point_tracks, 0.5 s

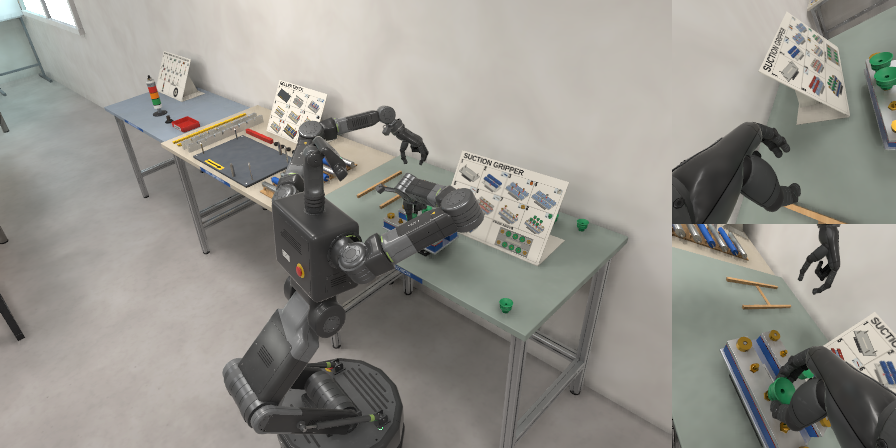R 275 -22 1944, 11 82 56, 31 -57 77, 24, tips 15 26 124, 24 65 125, 6 65 125, -10 43 56, -22 41 51. L 313 -255 2172, 11 83 55, -97 -4 26, 47, tips 15 -16 124, 24 -77 125, 6 -77 125, -10 -41 66, -22 -40 59. Base. Camera 2066, -11 -83 -55
0: (409.8, 188.6, 1.876)
1: (409.7, 220.3, 1.927)
2: (412.1, 213.5, 1.961)
3: (0.015, 0.026, 0.124)
4: (0.024, 0.065, 0.125)
5: (0.006, 0.065, 0.125)
6: (-0.010, 0.043, 0.056)
7: (-0.022, 0.041, 0.051)
10: (411.4, 132.7, 2.106)
11: (404.2, 159.9, 2.180)
12: (420.6, 160.1, 2.163)
13: (0.015, -0.016, 0.124)
14: (0.024, -0.077, 0.125)
15: (0.006, -0.077, 0.125)
16: (-0.010, -0.041, 0.066)
17: (-0.022, -0.040, 0.059)
base: (0.000, 0.000, 0.000)

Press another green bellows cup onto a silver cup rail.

0: (409.9, 189.9, 1.879)
1: (410.1, 220.4, 1.935)
2: (411.7, 216.0, 1.957)
3: (0.017, 0.035, 0.122)
4: (0.023, 0.060, 0.124)
5: (0.006, 0.061, 0.124)
7: (-0.021, 0.041, 0.051)
10: (411.6, 132.8, 2.106)
11: (404.3, 160.0, 2.181)
12: (420.8, 160.2, 2.163)
13: (0.016, -0.016, 0.124)
14: (0.024, -0.078, 0.125)
17: (-0.022, -0.040, 0.060)
